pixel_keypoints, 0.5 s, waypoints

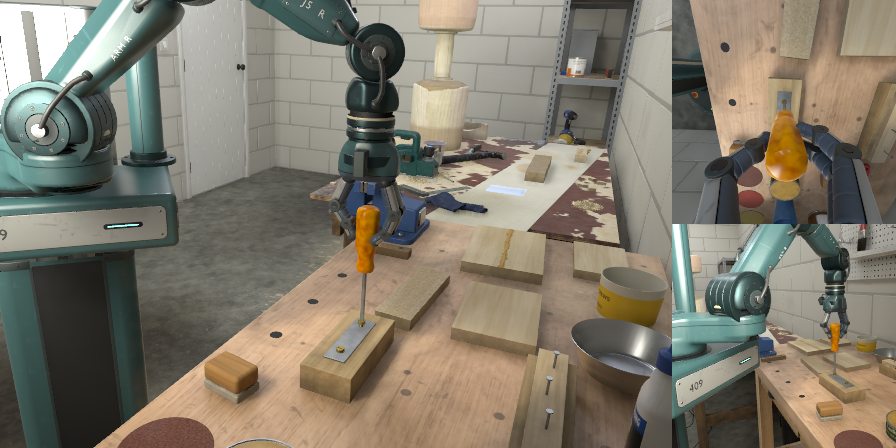R 39 12 696, -3 94 33, 94 13 -31, 19, tips 0 -17 121, 10 18 122, -10 15 122. Camera 417, 3 -94 -33

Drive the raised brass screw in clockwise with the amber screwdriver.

R532382502526512509530521494t500523489i500477490m500483493
